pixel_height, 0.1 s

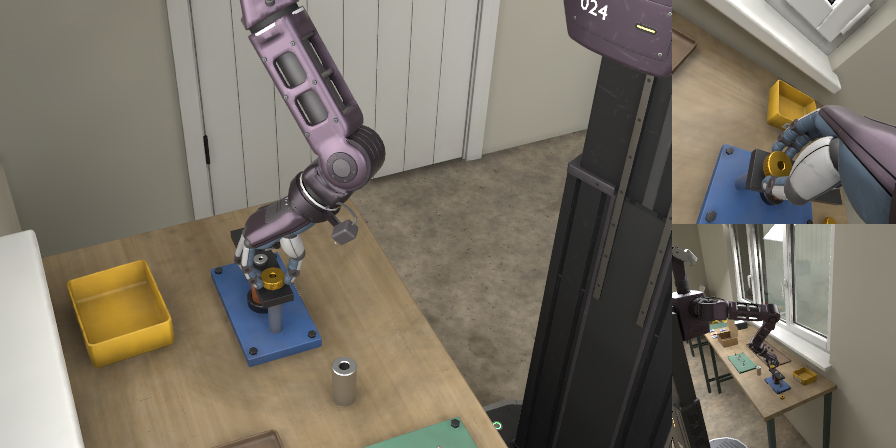R -81 826 855, 0 100 0, -100 0 1, 24, tips 13 20 104, 21 57 105, 5 58 105, -8 36 47, -18 35 43. Base. Camera 939, 0 65 76, 100 0 0

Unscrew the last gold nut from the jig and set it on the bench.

R272275113500514500508t500495500i500506500m500506500r500500500l501499501 B500500500
